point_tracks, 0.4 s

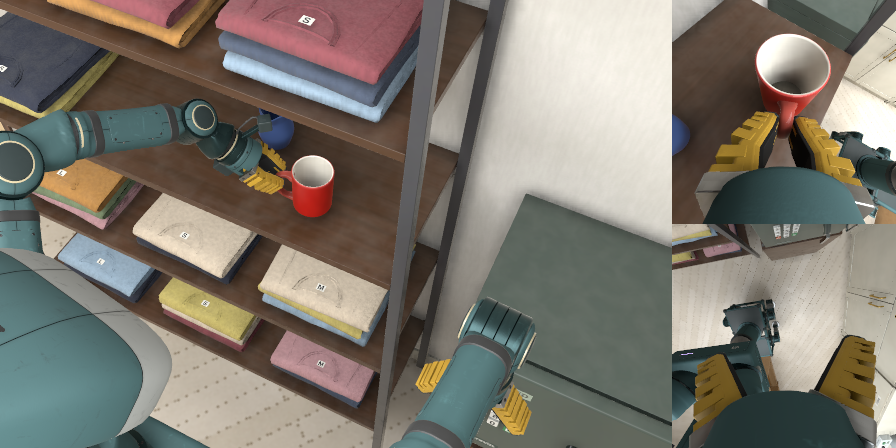R 178 238 1003, 0 58 82, 89 37 -26, 87. L -112 -89 1423, 70 45 56, -6 81 -58, 10. Camera 1208, 0 -58 -82
0: (484.6, 363.9, 0.905)
1: (432.5, 385.5, 1.017)
2: (508.4, 420.5, 0.989)
10: (225.3, 143.2, 1.357)
11: (274.2, 182.1, 1.415)
12: (275.9, 169.5, 1.432)

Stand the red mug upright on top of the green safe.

0: (484.7, 364.5, 0.905)
1: (432.5, 386.0, 1.017)
2: (508.5, 421.0, 0.989)
10: (235.0, 171.4, 1.304)
11: (285.8, 209.9, 1.362)
12: (287.4, 198.9, 1.376)
